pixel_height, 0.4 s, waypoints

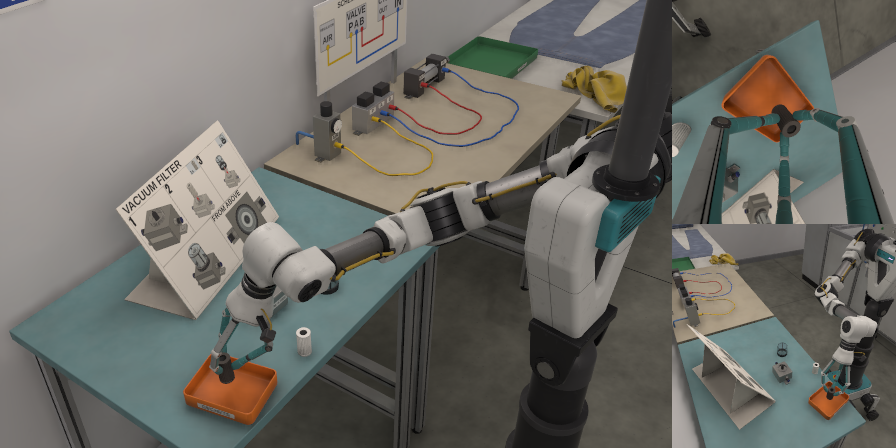R -231 990 938, -37 93 2, -93 -37 6, 24, tips 0 -14 198, 19 11 200, -16 10 199. Camera 1079, -1 58 81, 100 3 0

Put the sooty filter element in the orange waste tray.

R227364082500500502485t500504499i478494493m520496494
